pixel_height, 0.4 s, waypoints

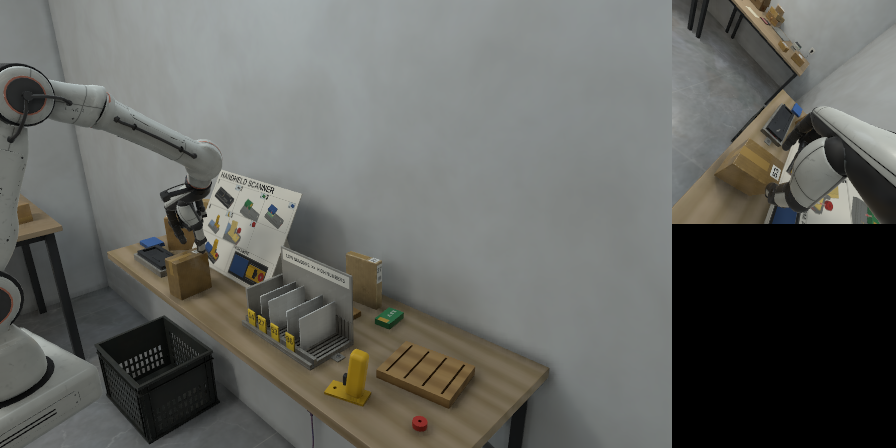R -416 505 1245, 8 99 12, -74 -2 67, 43, tips 22 22 177, 22 111 178, 9 61 105, -14 57 93, -30 55 84. Base. Camera 643, -1 35 94, 100 3 0

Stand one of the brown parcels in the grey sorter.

R183244141501501501500t500500500i500500500m500500500r500500500l500500499
